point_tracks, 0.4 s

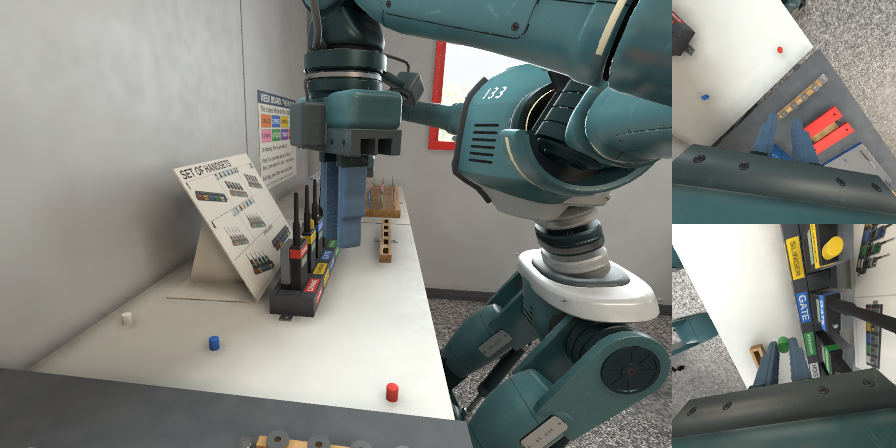R 31 -44 883, -2 97 25, -99 -6 14, 15. L 5 5 347, -2 97 26, 44 24 -86, 22. Base. Camera 346, 2 -97 -26
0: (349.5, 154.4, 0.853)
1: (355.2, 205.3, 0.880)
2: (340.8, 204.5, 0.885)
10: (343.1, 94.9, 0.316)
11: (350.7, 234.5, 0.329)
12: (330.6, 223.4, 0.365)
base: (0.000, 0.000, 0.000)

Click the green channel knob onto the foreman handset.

0: (333.4, 145.0, 0.940)
1: (336.3, 191.4, 0.969)
2: (328.8, 191.1, 0.972)
10: (343.2, 95.0, 0.316)
11: (350.8, 234.5, 0.329)
12: (330.7, 223.4, 0.365)
